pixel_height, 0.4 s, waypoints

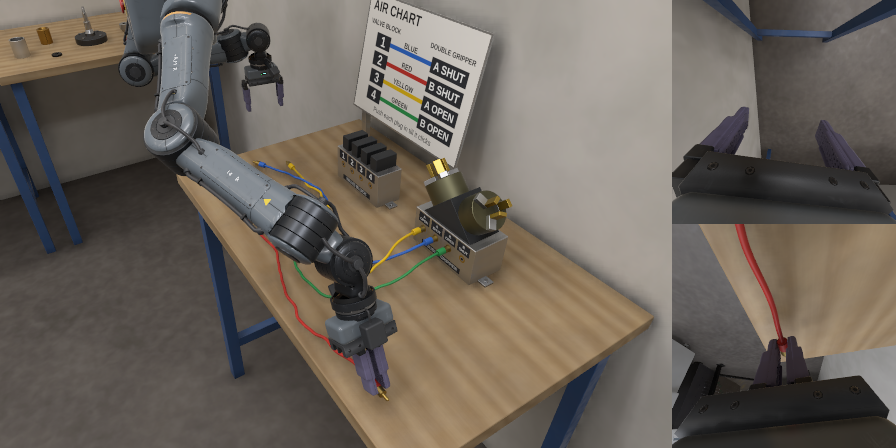R 57 696 506, 24 89 -38, 84 0 54, 13. L -232 705 1558, 0 100 0, -92 0 -39, 94. Base. Camera 747, 0 61 80, 100 1 0

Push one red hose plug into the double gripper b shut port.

R392346090501466500487 L264103042 B500500500
